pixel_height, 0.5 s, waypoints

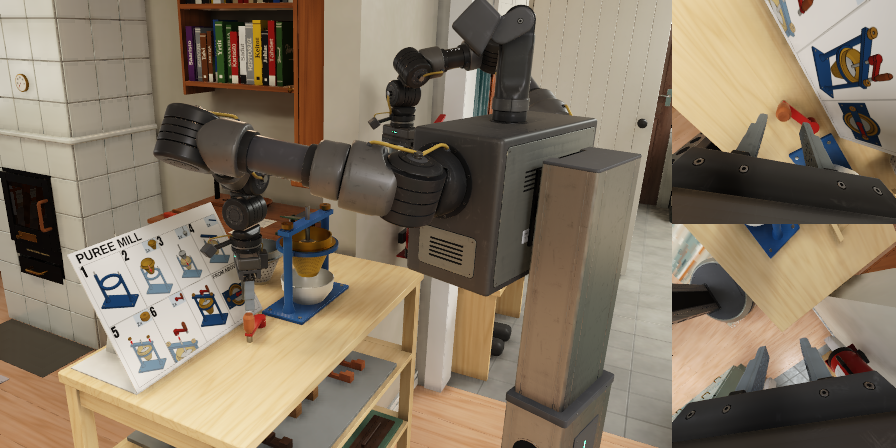R 181 364 1576, 0 100 0, -56 0 83, 44. L -191 573 1180, -1 100 0, -27 0 96, 46. Base. Camera 680, 0 32 95, 100 -1 0

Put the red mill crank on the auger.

R399169315500500500500 L248321051500500499498 B500500500
